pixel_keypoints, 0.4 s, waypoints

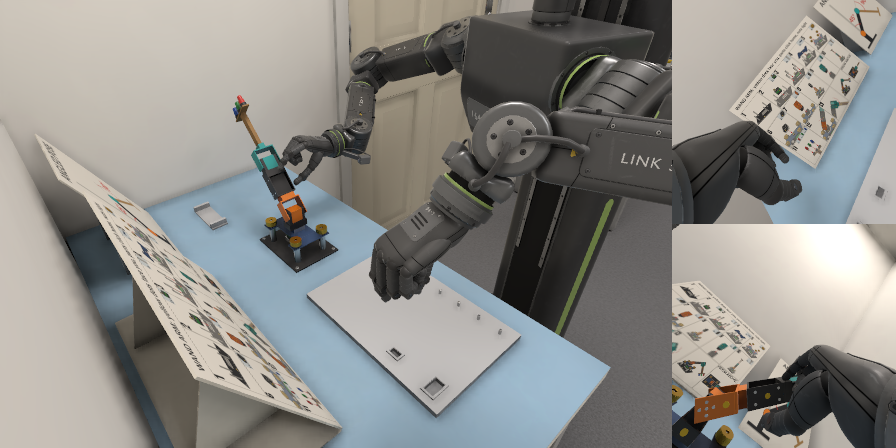R -99 -110 888, -61 79 -7, -48 -44 -76, 30, tips 12 10 104, 12 69 105, 5 37 62, -8 33 55, -18 33 50. L 76 77 483, 4 82 57, 96 -20 21, 14, tips 13 -21 105, 13 -58 105, 6 -36 62, -8 -34 56, -18 -33 50. Base. Camera 557, -4 -82 -57

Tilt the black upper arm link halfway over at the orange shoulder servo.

R487359501459431498447415503t500500500i499499500m500500500r500500499l501500499 L569467500575592499552600501t500500500i500500500m500500499r500500499l500500500 B500500500
